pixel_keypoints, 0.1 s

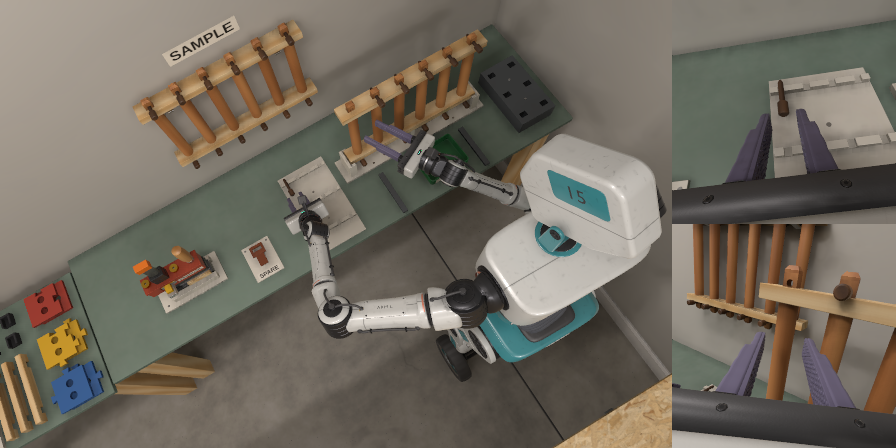R 110 -266 1499, -83 -49 27, 54 -81 21, 48. L -132 -82 1712, -29 -41 86, 87 -50 6, 32. Base. Camera 1631, -12 -32 -94

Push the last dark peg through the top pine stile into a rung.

R572390500530376500543349500 L466480512464454511451465511
